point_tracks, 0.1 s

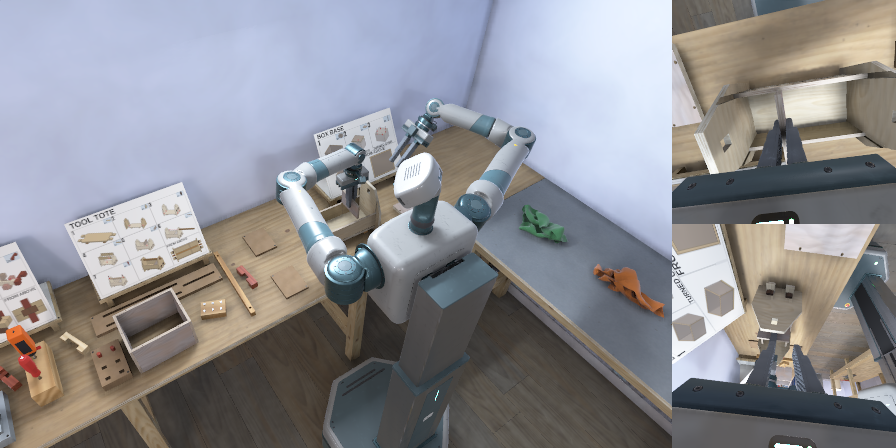R 244 -253 1885, -56 77 30, 53 62 -58, 32. L 62 -87 1952, -3 69 72, -85 36 -38, 8. Base. Camera 2342, 3 -70 -71
0: (413.0, 136.6, 1.850)
1: (391.0, 157.5, 1.901)
2: (398.8, 164.3, 1.870)
10: (351.2, 180.8, 1.866)
11: (346.8, 203.5, 1.947)
12: (352.4, 201.2, 1.958)
base: (0.000, 0.000, 0.000)

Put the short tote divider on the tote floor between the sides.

0: (413.0, 136.5, 1.850)
1: (391.0, 157.4, 1.901)
2: (398.8, 164.3, 1.870)
10: (350.5, 180.5, 1.868)
11: (347.3, 203.3, 1.949)
12: (351.3, 201.7, 1.957)
